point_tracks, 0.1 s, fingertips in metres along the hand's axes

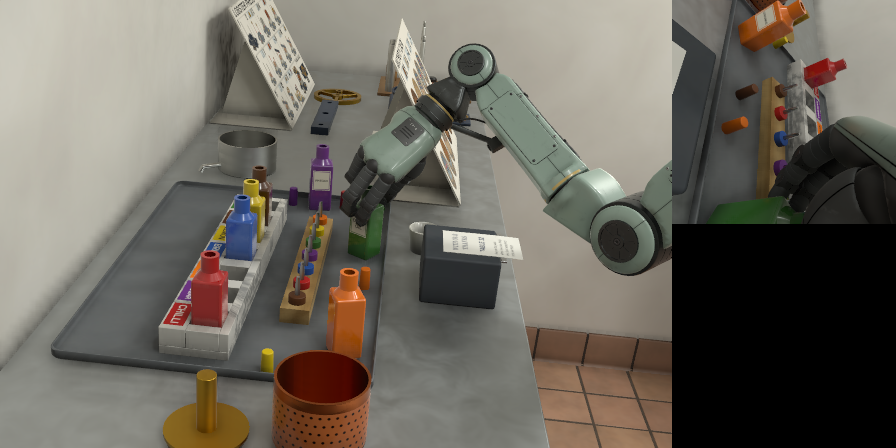R 51 -25 1341, -41 68 61, -63 28 -73, 34, tips 20 29 148, 31 82 150, 9 82 149, -13 48 74. Base. Camera 594, 6 -91 -40
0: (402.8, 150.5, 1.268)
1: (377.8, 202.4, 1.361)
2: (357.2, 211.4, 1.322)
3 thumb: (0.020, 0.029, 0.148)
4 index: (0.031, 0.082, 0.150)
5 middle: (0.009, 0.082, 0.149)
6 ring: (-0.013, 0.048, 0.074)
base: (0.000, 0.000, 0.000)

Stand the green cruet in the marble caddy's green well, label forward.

0: (402.1, 136.4, 1.262)
1: (375.6, 190.4, 1.350)
2: (359.7, 196.4, 1.322)
3 thumb: (0.021, 0.048, 0.143)
4 index: (0.030, 0.072, 0.148)
5 middle: (0.008, 0.073, 0.146)
6 ring: (-0.013, 0.049, 0.072)
